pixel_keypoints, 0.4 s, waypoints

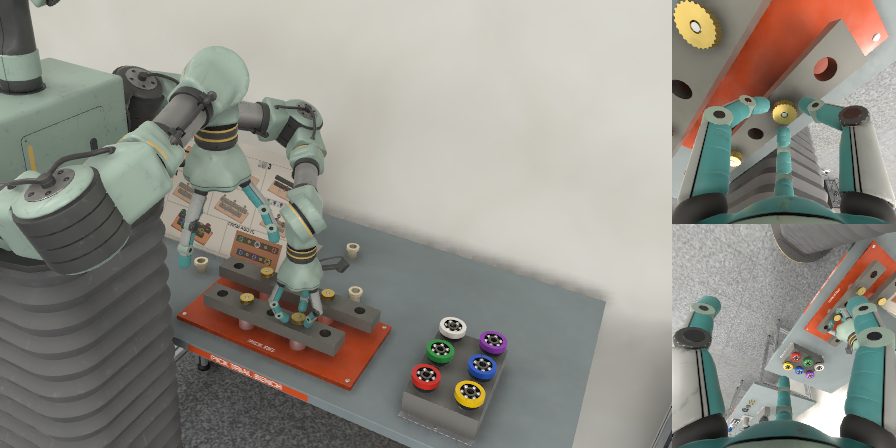R -176 14 972, -7 85 52, 45 -44 78, 142, tips 0 -82 147, 71 41 147, -71 41 147. L -79 192 1366, -7 85 52, 71 40 -57, 39, tips 0 28 146, 24 -14 146, -24 -14 146. Base. Camera 971, 6 -85 -52

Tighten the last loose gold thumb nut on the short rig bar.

R381405500 L464564500473631519449636482t500498500i498501500m502502500 B501500500
